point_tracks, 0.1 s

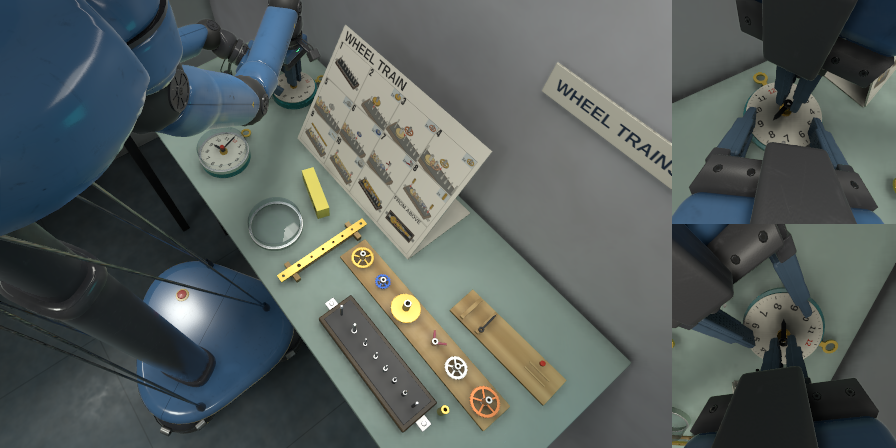R -117 -407 1237, 1 47 88, 54 -75 39, 11. L -153 -410 1256, 83 40 39, -20 87 -46, 76. Base. Camera 955, -1 -47 -88
0: (288.6, 41.7, 1.131)
1: (289.8, 80.9, 1.231)
2: (296.3, 73.9, 1.243)
10: (242.7, 55.2, 1.209)
11: (276.7, 90.8, 1.234)
12: (285.5, 66.6, 1.278)
base: (0.000, 0.000, 0.000)

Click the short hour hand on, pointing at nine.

0: (289.3, 41.7, 1.134)
1: (291.6, 79.6, 1.236)
2: (295.6, 75.2, 1.243)
10: (243.4, 57.7, 1.215)
11: (276.8, 93.5, 1.242)
12: (285.6, 69.4, 1.285)
